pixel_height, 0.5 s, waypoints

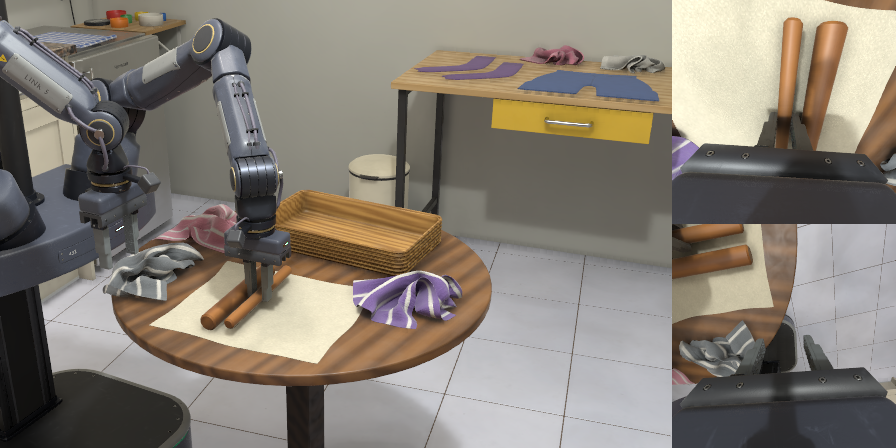R -365 589 1263, 0 100 0, -45 0 -89, 55. L -139 702 1339, 0 100 0, -92 0 40, 19. Camera 731, 0 39 92, 100 0 0

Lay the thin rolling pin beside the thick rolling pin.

R118253142 L259298016500500500482
